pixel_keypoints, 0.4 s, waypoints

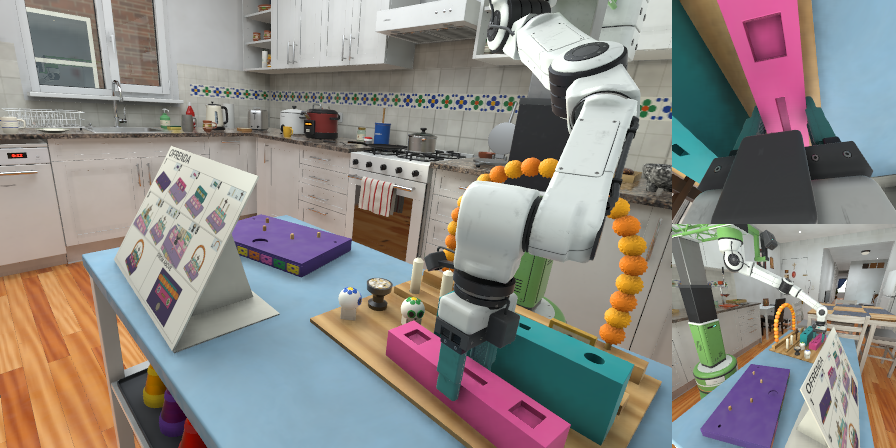R 171 204 488, -5 95 30, -82 13 -56, 56. Base. Camera 375, 6 -95 -30

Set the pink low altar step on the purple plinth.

R644567485642679481612703491 B500500500
